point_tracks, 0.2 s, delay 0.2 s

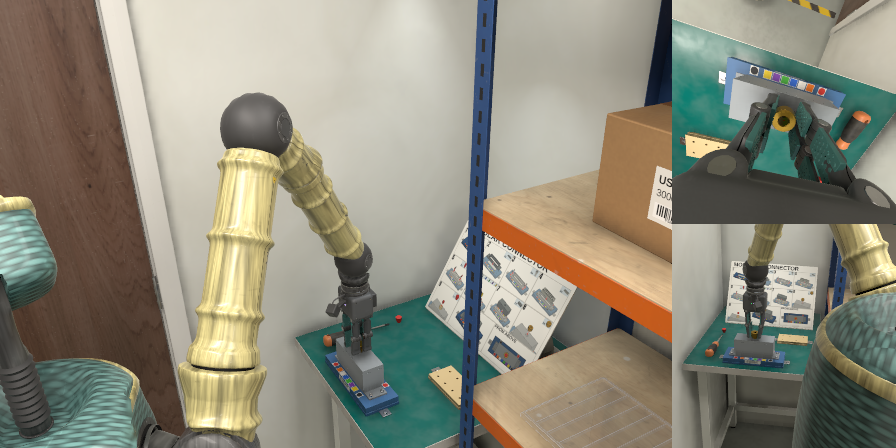R 52 286 1461, 6 90 43, -43 -36 83, 25. Camera 1009, -6 -90 -43
0: (354.4, 298.7, 1.410)
1: (360.9, 345.7, 1.442)
2: (352.3, 335.9, 1.480)

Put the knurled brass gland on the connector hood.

0: (355.1, 299.1, 1.411)
1: (359.1, 343.2, 1.454)
2: (355.3, 338.9, 1.471)
